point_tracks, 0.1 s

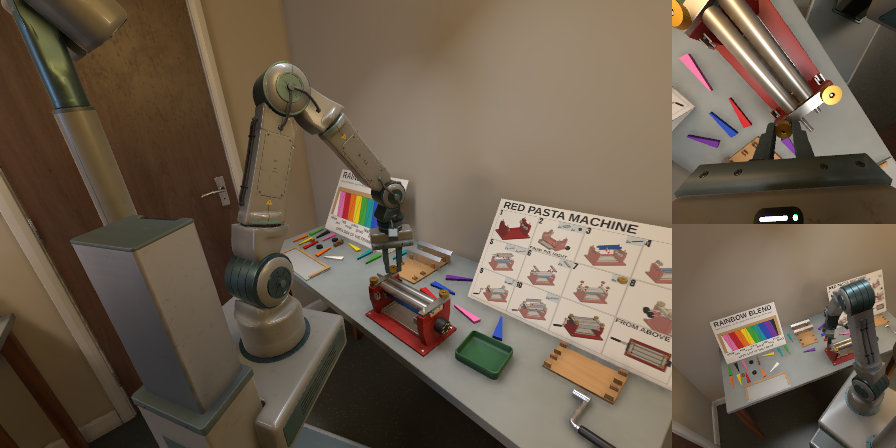R 164 124 875, 13 91 38, -99 13 3, 23. Base. Camera 1371, -13 -92 -38
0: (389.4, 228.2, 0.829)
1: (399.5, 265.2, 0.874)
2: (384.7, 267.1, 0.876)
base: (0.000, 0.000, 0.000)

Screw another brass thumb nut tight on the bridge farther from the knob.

0: (389.4, 227.8, 0.829)
1: (395.4, 266.5, 0.870)
2: (388.8, 265.3, 0.880)
